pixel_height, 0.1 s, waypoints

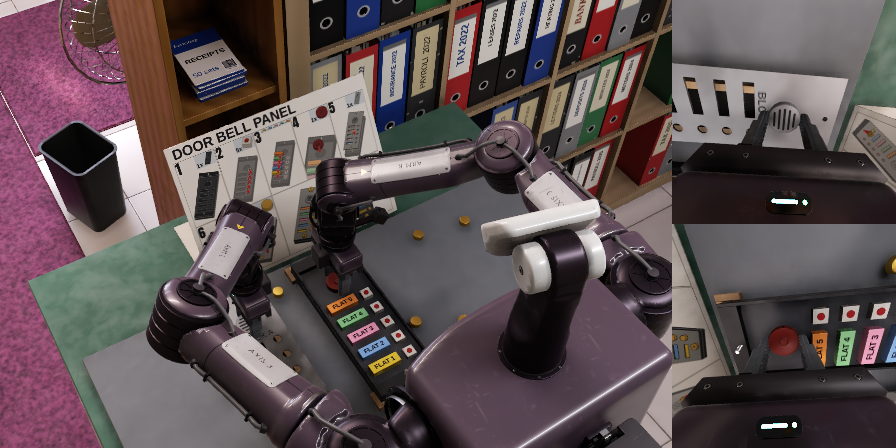R 1 1394 1028, 0 100 0, 51 0 -86, 42. L -160 1396 934, 0 100 0, -50 0 87, 45. Base. Camera 1441, 0 77 64, 100 0 0

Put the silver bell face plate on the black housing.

R336278047500500500508 L248320045499499500490 B500500500
